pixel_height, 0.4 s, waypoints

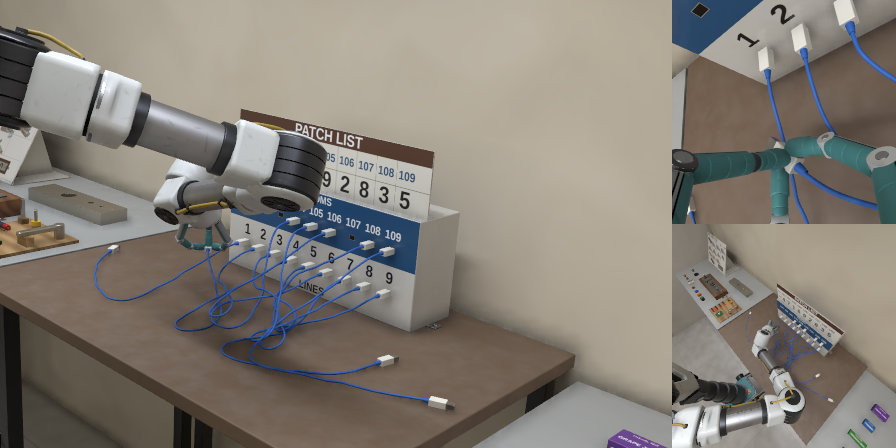R -226 556 1721, 0 69 72, 0 72 -69, 3, tips 0 -1 195, 10 2 199, -12 3 199. Base. Camera 646, 2 28 96, 100 -7 0

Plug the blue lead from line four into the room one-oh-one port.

R211211155503547500514t500509497i473489488m526489488 B500500500
